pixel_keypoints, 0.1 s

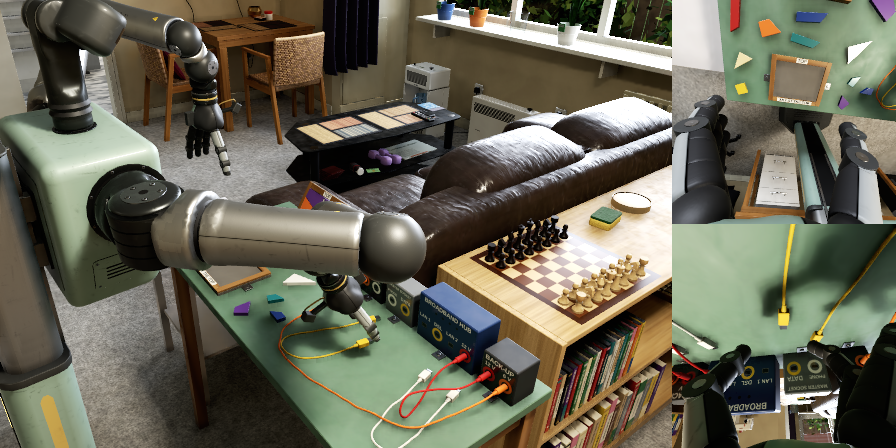R 54 213 1237, 38 65 65, -53 -43 73, 66, tips 0 -49 145, 23 103 129, 0 35 146, -23 103 129. L -311 -161 1431, -1 87 49, 63 38 -68, 126, tips 0 76 145, 23 -74 147, 0 -74 147, -23 -74 147. Base. Camera 857, 0 -87 -49

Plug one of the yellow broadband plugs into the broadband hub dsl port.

R501597501531658507514632496t500509500i500500500m500488500r500500500 L370333500 B500500500
